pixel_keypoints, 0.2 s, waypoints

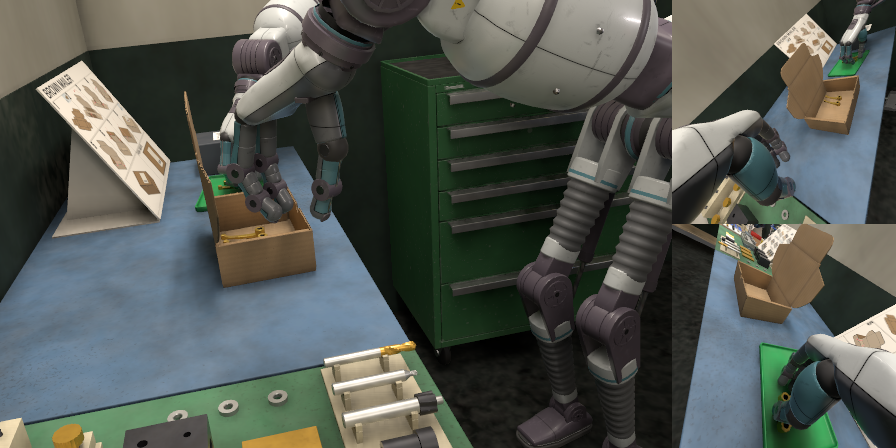R -178 -97 1248, 8 92 38, -44 38 -82, 27, tips 22 34 154, 30 82 155, 6 82 155. L -39 -25 632, 9 92 38, 90 9 -44, 27, tips 21 -34 153, 30 -82 154, 6 -82 155. Base. Camera 1243, -9 -92 -38

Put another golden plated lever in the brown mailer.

R406344501418426495409432507t499510500i500490500m500491500 L448292501480467502445462499t500499499i500500500m500499499 B500500500
